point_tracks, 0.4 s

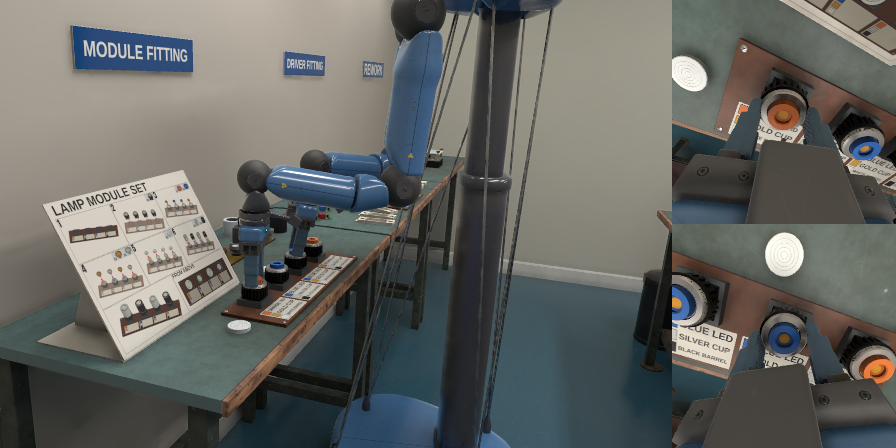R -103 63 1490, -22 95 21, -19 -25 95, 49. L -181 117 1275, -4 97 25, 7 -25 97, 49. Base. Camera 1314, 4 -97 -25
0: (305.2, 202.9, 1.464)
1: (297.0, 251.2, 1.457)
2: (293.8, 243.4, 1.522)
10: (253.6, 223.5, 1.245)
11: (256.6, 270.5, 1.308)
12: (250.2, 281.0, 1.242)
base: (0.000, 0.000, 0.000)

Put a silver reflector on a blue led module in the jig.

0: (305.1, 199.2, 1.462)
1: (297.3, 247.6, 1.455)
2: (294.1, 239.9, 1.520)
10: (253.9, 218.1, 1.243)
11: (256.5, 265.5, 1.306)
12: (250.6, 275.7, 1.240)
